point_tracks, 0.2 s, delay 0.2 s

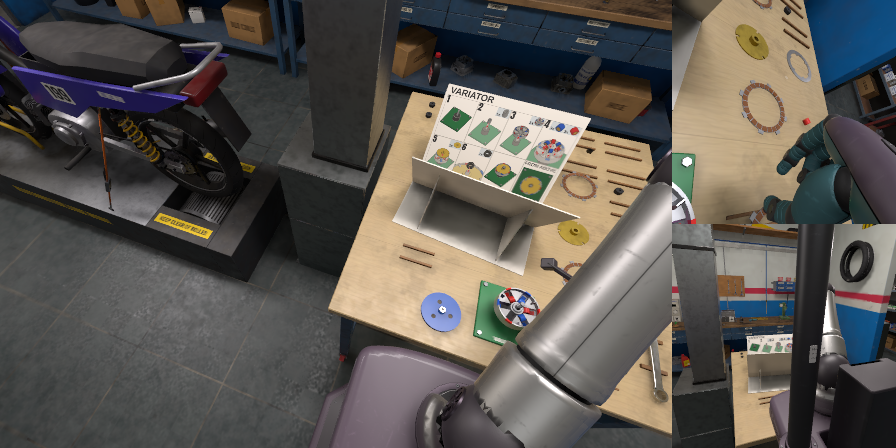R 591 199 800, 11 65 75, 80 -51 32, 12, tips 15 28 125, 16 66 126, 6 43 75, -10 40 66, -21 39 59. Base. Camera 910, 0 -53 -85
0: (600.4, 278.8, 0.710)
1: (572.3, 308.2, 0.795)
2: (579.6, 300.5, 0.805)
3: (0.015, 0.028, 0.125)
4: (0.016, 0.066, 0.126)
5: (0.006, 0.043, 0.075)
6: (-0.010, 0.040, 0.066)
7: (-0.021, 0.039, 0.059)
base: (0.000, 0.000, 0.000)

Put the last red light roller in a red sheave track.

0: (619.6, 271.1, 0.764)
1: (607.4, 300.2, 0.841)
2: (607.2, 289.2, 0.857)
4: (0.015, 0.066, 0.126)
